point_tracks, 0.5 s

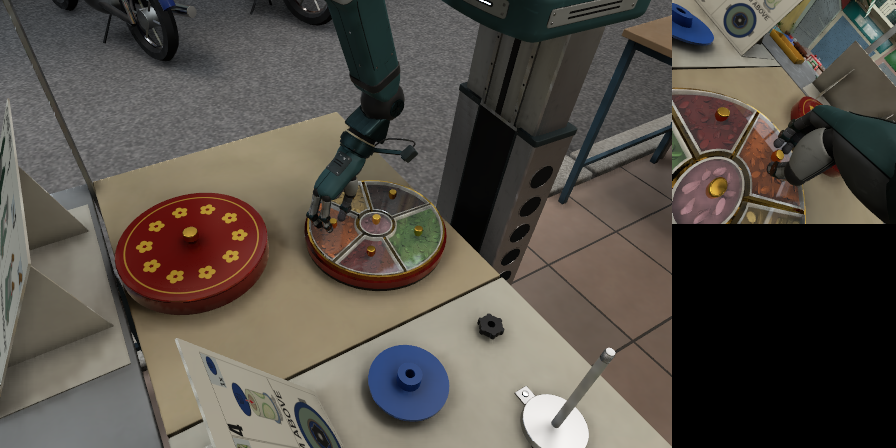R -4 -8 922, -4 73 68, -76 42 -50, 22, tips 15 27 124, 24 64 125, 6 65 126. Base. Camera 701, 1 -71 -70
0: (335.5, 167.4, 0.841)
1: (341.1, 214.3, 0.933)
2: (324.1, 223.6, 0.911)
3: (0.015, 0.027, 0.124)
4: (0.024, 0.064, 0.125)
5: (0.006, 0.065, 0.126)
base: (0.000, 0.000, 0.000)

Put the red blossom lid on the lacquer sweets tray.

0: (294.3, 154.4, 0.807)
1: (309.8, 202.2, 0.904)
2: (280.8, 214.9, 0.876)
3: (0.015, 0.018, 0.124)
4: (0.024, 0.075, 0.125)
5: (0.006, 0.076, 0.126)
